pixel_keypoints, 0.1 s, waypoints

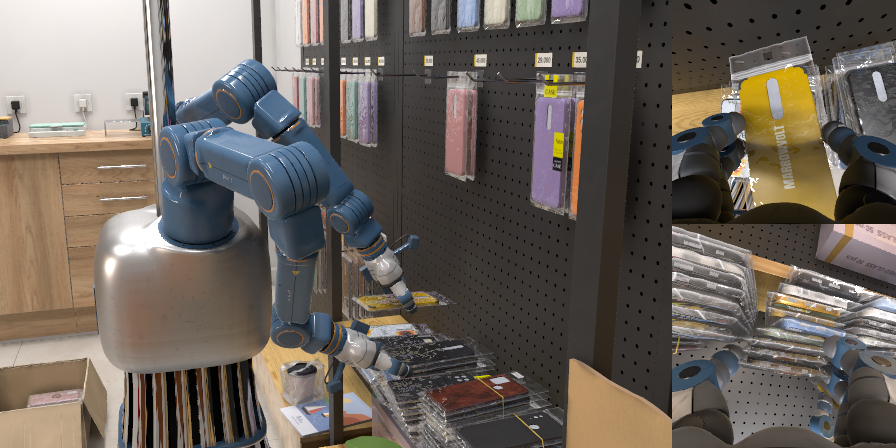R 98 260 1343, 81 41 42, -42 -8 90, 73, tips 0 -48 116, 16 45 118, -16 49 118. L 136 148 1487, 50 79 37, 22 29 -93, 71, tips 0 47 116, 15 -45 117, -16 -48 117. Camera 653, -1 -97 -22

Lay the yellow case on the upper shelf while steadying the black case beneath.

R499672499561712505540697495t500503500i500500500m500496500 L528530534560605539549584529t500493500i500504500m501509500
